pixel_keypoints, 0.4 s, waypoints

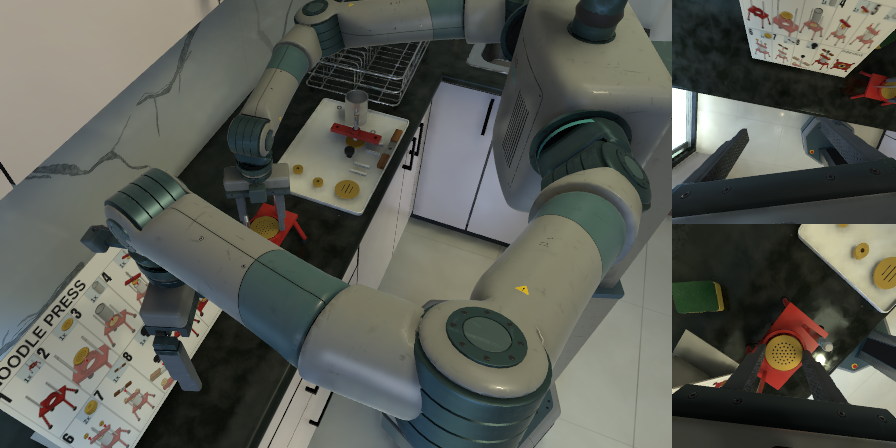R -160 2 1183, -1 64 77, 99 -8 7, 65. L -184 153 731, 0 64 77, 6 -77 63, 128. Camera 1891, 0 -64 -77

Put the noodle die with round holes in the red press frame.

R422445501406502500451497501 L347593500
